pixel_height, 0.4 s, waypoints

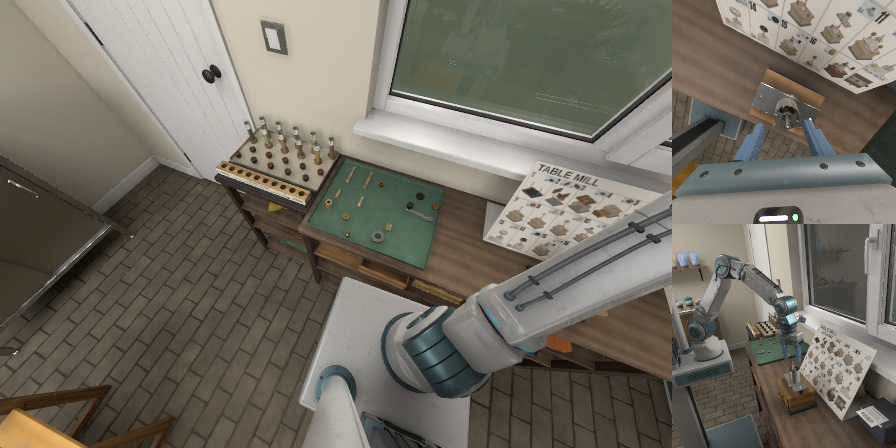R 707 537 178, 0 100 2, 99 0 12, 56. Base. Camera 755, 0 87 50, 100 0 0

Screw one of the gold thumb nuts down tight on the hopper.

R579244264500481500500 B500500500
